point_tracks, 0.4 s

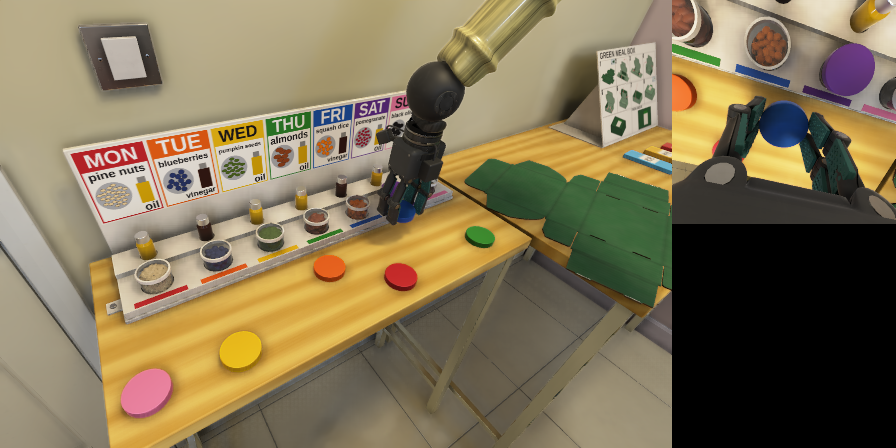R 131 -36 688, -9 73 68, 84 -30 44, 57. Base. Camera 1328, 5 -78 -62
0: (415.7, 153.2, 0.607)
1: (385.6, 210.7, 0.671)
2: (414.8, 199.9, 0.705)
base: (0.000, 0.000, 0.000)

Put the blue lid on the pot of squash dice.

0: (378.1, 136.7, 0.620)
1: (349.9, 191.5, 0.690)
2: (379.1, 182.1, 0.723)
